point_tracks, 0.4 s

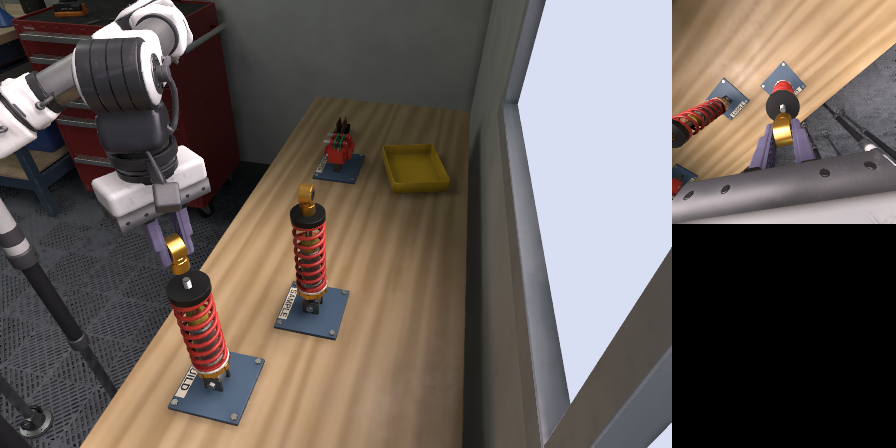R -205 32 560, 0 77 64, -71 45 -55, 21. Base. Camera 678, 0 -77 -63
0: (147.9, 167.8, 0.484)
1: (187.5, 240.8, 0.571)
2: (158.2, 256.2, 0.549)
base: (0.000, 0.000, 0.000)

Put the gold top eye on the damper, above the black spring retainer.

0: (151.9, 174.6, 0.480)
1: (184.1, 250.8, 0.562)
2: (169.4, 258.8, 0.551)
